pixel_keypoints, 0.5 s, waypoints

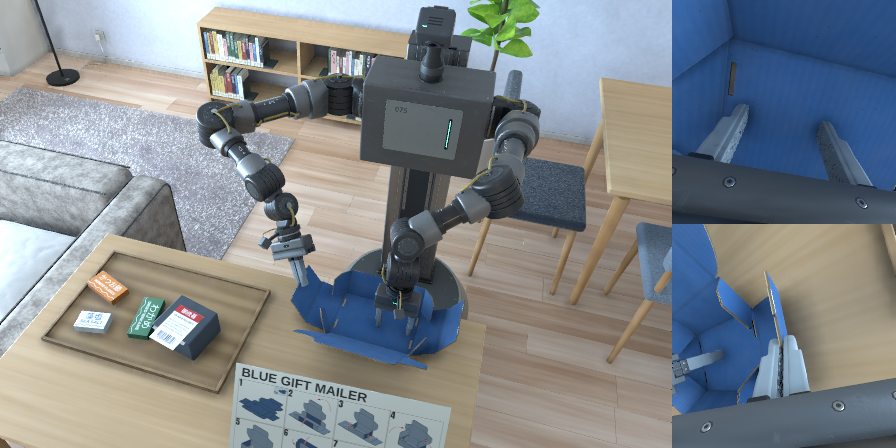R -90 155 1505, 26 96 9, -82 17 55, 2. L 152 268 1480, -5 79 61, -95 -23 23, 69. Base. Camera 1227, 1 -73 -69

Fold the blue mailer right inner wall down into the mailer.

R484512460486579475481577471 L560606506538647506574661505 B500500500
